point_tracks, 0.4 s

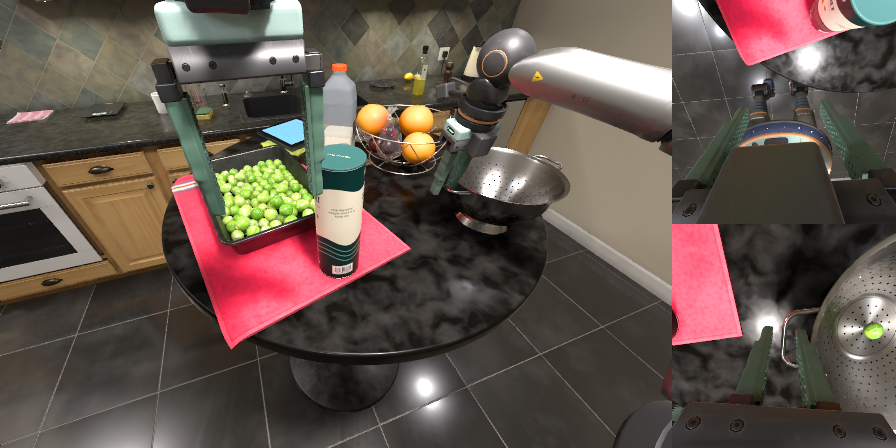R 212 -74 545, -7 65 76, 94 -21 26, 24. L -64 -32 258, 1 76 65, 94 -22 25, 80. Camera 415, 0 -76 -65
0: (468.8, 130.5, 0.454)
1: (432.9, 187.4, 0.539)
2: (451.8, 183.4, 0.551)
10: (235.5, 34.4, 0.180)
11: (318.0, 179.4, 0.270)
12: (210.1, 200.0, 0.245)

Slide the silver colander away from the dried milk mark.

0: (470.0, 130.6, 0.452)
1: (438.8, 186.7, 0.540)
2: (447.4, 184.7, 0.546)
10: (250.0, 86.6, 0.201)
11: (330.5, 191.8, 0.288)
12: (277.8, 216.5, 0.283)
